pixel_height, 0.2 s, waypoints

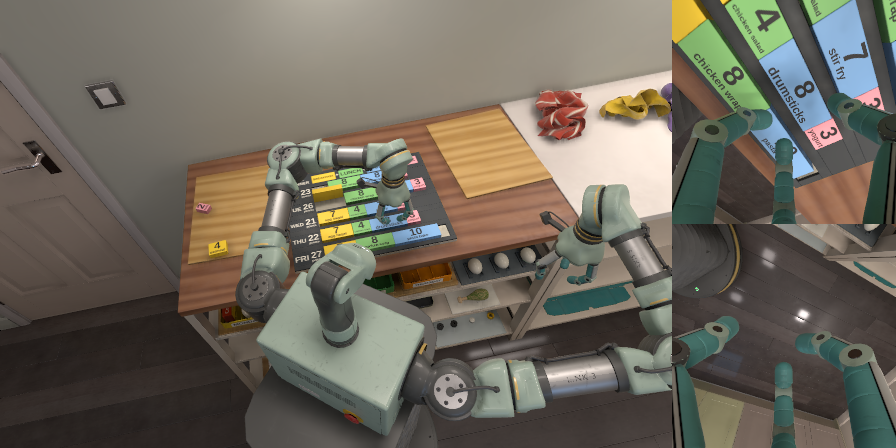R 440 876 498, 0 100 0, 100 0 10, 48, tips 0 -54 147, 18 11 147, -19 10 147. L 68 955 756, -1 100 1, -17 -1 99, 47, tips 0 52 146, 18 -11 146, -18 -10 146. Base. Camera 1041, -8 79 61, 99 10 0

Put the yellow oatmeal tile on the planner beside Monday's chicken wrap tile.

R563271166500500500501t500500500i500500500m500500500 L369205087500500500499t500500500i500499499m501499500 B500500500
